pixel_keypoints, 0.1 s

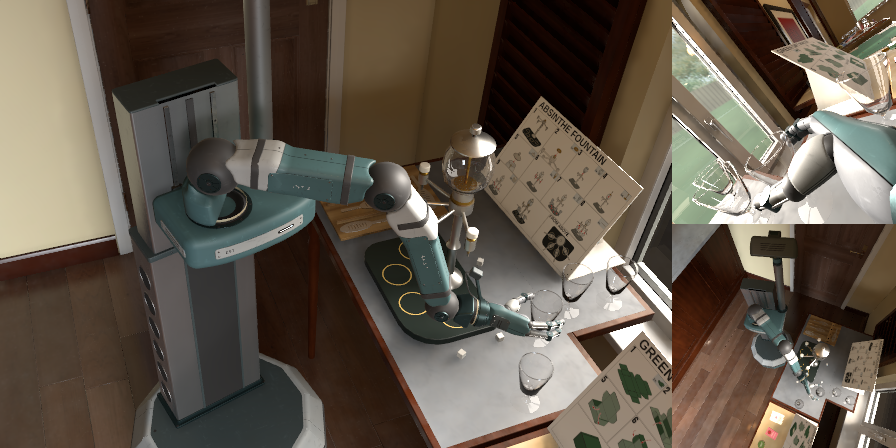R 471 197 1765, 84 -19 51, 51 60 -62, 84, tips 15 -3 124, 24 96 125, 6 96 125. Base. Camera 1415, 4 -74 -67

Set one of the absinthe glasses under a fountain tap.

R666648500692609497718648503t500512500i500487500m500488500
